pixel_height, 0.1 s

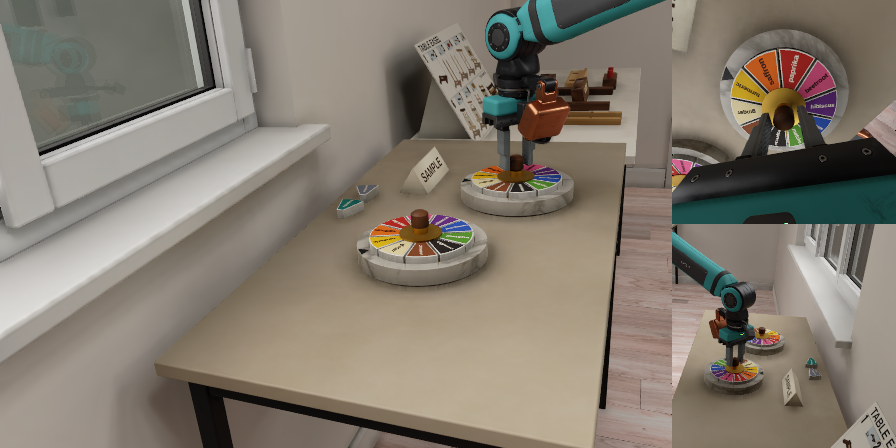R 290 375 1122, 0 100 -1, 94 1 33, 37. Camera 447, -4 38 92, 99 10 0

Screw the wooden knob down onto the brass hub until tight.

R515159072501509500482
